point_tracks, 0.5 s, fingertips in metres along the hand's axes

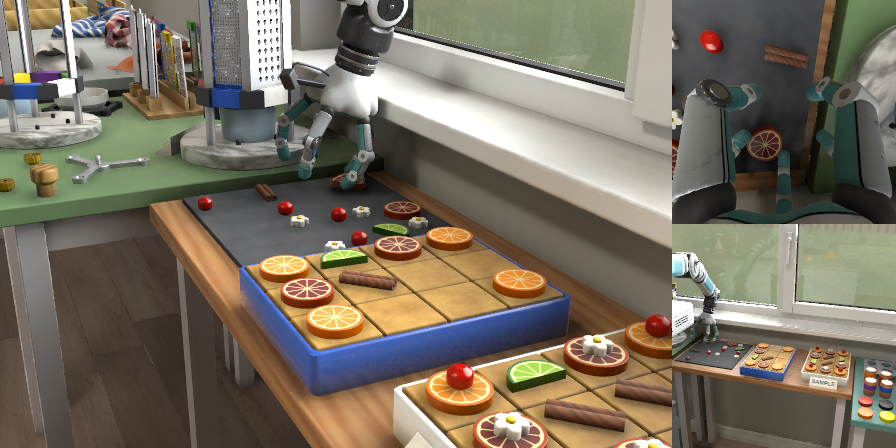R -23 -90 1248, -32 88 36, 37 -23 90, 91, tips 0 -54 146, 51 -16 147, 31 43 147, -32 44 147, -51 -17 146. Base. Camera 400, -1 -94 -35
0: (345.7, 87.0, 1.206)
1: (304.6, 169.2, 1.198)
2: (333.5, 156.7, 1.298)
3 thumb: (0.000, -0.054, 0.146)
4 index: (0.051, -0.016, 0.147)
5 middle: (0.031, 0.043, 0.147)
6 ring: (-0.032, 0.044, 0.147)
7 little: (-0.051, -0.017, 0.146)
base: (0.000, 0.000, 0.000)

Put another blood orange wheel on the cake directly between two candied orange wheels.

0: (340.8, 75.8, 1.196)
1: (299.4, 158.5, 1.189)
2: (328.8, 146.8, 1.289)
4 index: (0.051, -0.017, 0.147)
6 ring: (-0.033, 0.042, 0.147)
7 little: (-0.052, -0.016, 0.146)
